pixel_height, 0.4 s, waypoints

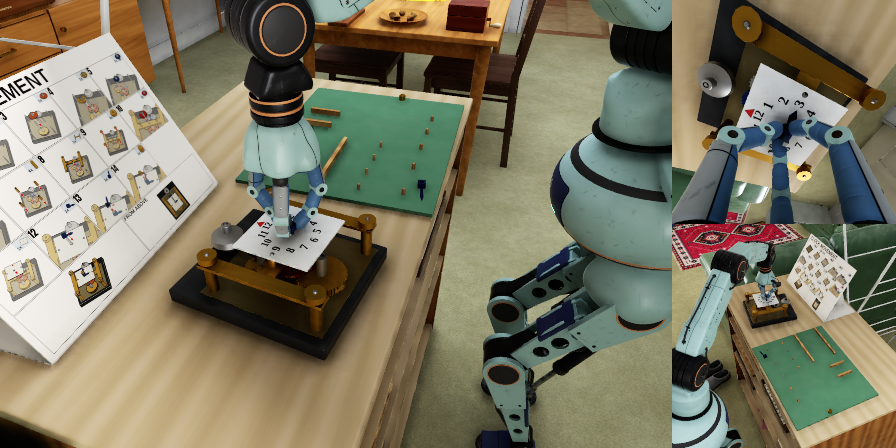R -66 391 511, 1 100 -2, 88 -2 -48, 8, tips 0 -10 144, 11 8 144, -13 1 144. Base. Camera 500, -1 61 79, 100 1 0

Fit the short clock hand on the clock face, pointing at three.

R289229099500500500502t500518489i475484481m526491483 B500500500
